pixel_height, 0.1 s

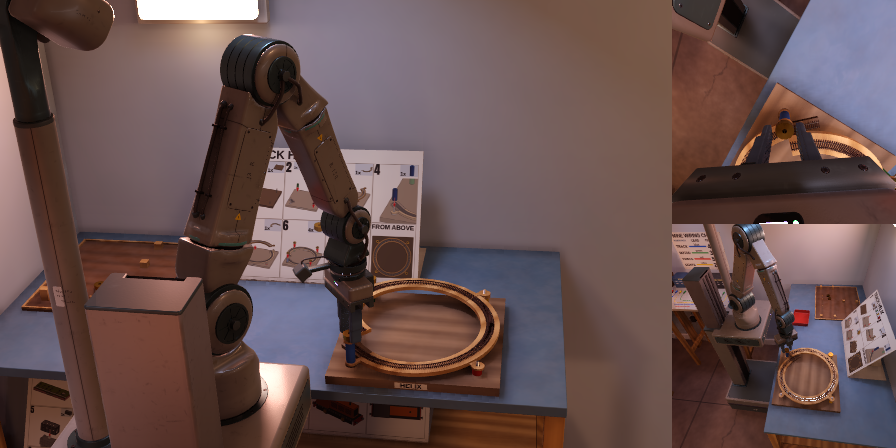R -20 944 1496, -1 100 -1, -43 0 90, 32. Base. Camera 1039, -2 44 90, 100 5 0

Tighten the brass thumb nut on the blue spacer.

R349330096501500501486 B500500500
